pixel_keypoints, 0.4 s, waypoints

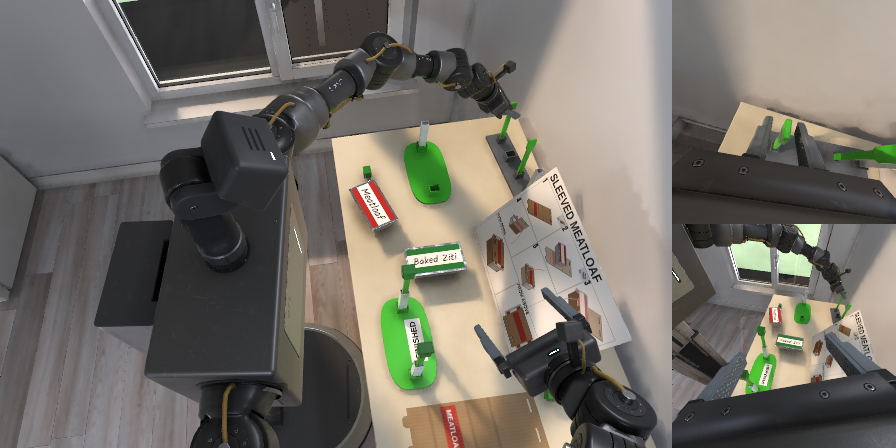R 283 144 727, -21 -45 87, 87 -50 -4, 110. L 519 -334 1350, 76 22 61, 19 82 -53, 32. Camera 1183, -6 -49 -87

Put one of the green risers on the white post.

R725716500 L652305499676332506673325493
